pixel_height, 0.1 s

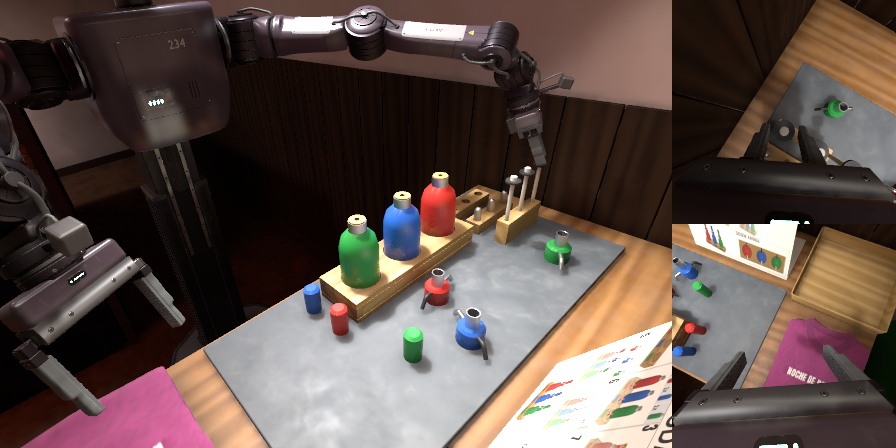R -249 330 283, 42 89 -16, -36 0 -93, 110. L 453 390 861, 37 91 -16, -41 0 -91, 40. Base. Camera 585, -4 53 85, 100 8 0

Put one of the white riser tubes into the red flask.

R135355254500500500500 L540156193500500500500 B500500500
